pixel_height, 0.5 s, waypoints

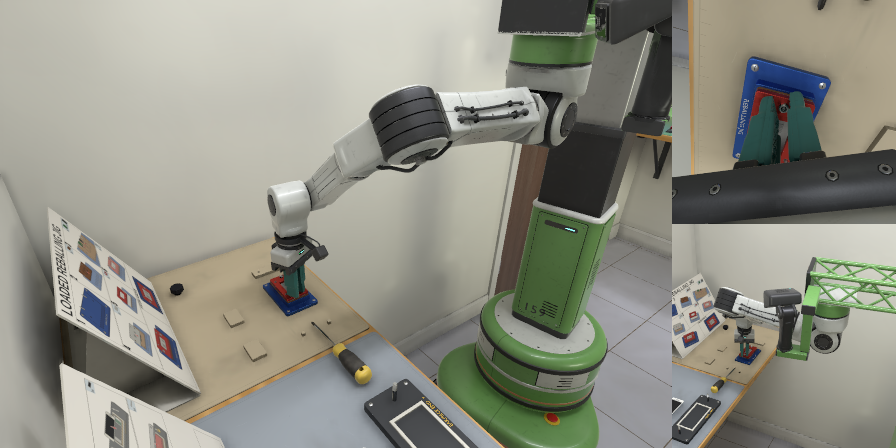R -111 586 785, 0 100 0, -51 0 -86, 14. Base. Camera 630, -1 47 88, 100 3 0

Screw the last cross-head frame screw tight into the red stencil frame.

R295286048500467500500 B500500500
